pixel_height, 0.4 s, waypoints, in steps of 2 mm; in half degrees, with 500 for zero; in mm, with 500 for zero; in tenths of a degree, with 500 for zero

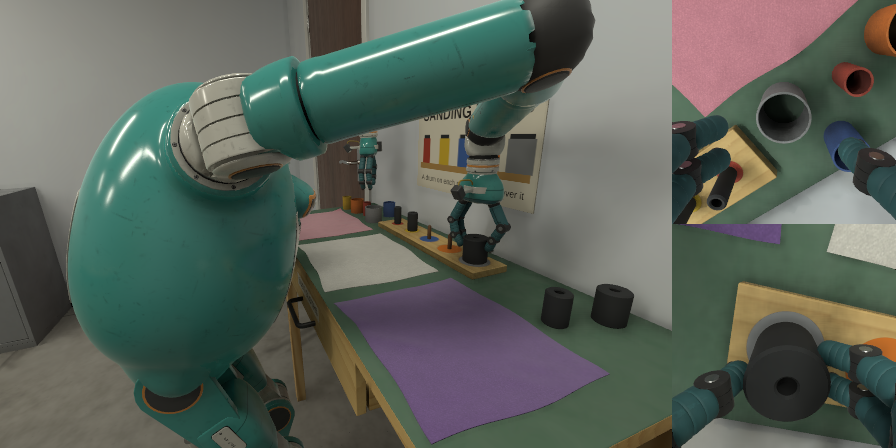R 289 238 633, 0 100 0, -57 0 82, 42, tips 0 -30 145, 12 29 146, -12 30 146. L 106 168 1044, 1 100 0, 34 0 94, 69, tips 0 44 145, 12 -43 146, -12 -42 147. Base. Camera 1160, -1 28 96, 100 5 0

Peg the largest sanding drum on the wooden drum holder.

R475240461500500500508t500495500i500505500m500505500 L369182496500500500501t500500500i500499500m500499499
